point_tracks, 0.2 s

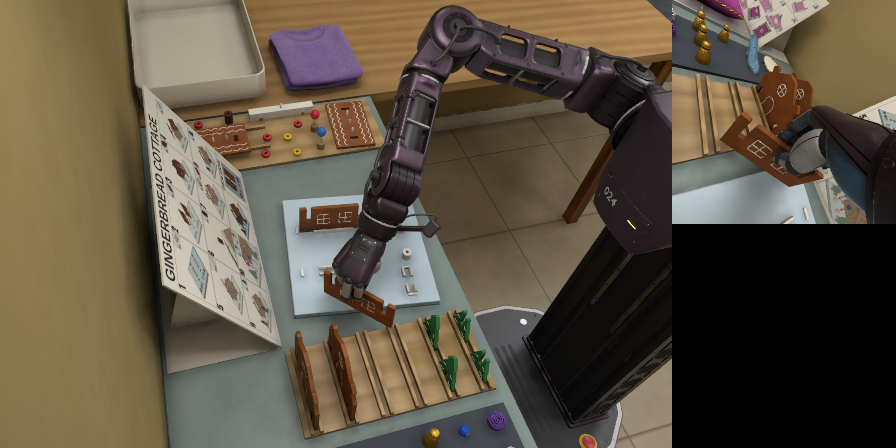R 38 116 940, -7 65 76, -55 61 -57, 0, tips 12 32 104, 20 44 105, 5 45 104, -8 34 48, -18 34 43. Base. Camera 1750, 5 -62 -79
0: (365.5, 248.7, 0.849)
1: (360.7, 288.2, 0.946)
2: (354.2, 296.5, 0.935)
3: (0.012, 0.032, 0.104)
4: (0.020, 0.044, 0.105)
5: (0.005, 0.045, 0.104)
6: (-0.008, 0.034, 0.048)
7: (-0.018, 0.034, 0.043)
base: (0.000, 0.000, 0.000)

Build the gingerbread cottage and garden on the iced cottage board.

0: (360.8, 236.5, 0.861)
1: (355.6, 276.8, 0.958)
2: (351.1, 285.5, 0.946)
3: (0.017, 0.065, 0.083)
4: (0.016, 0.027, 0.095)
5: (0.004, 0.028, 0.093)
6: (-0.008, 0.034, 0.047)
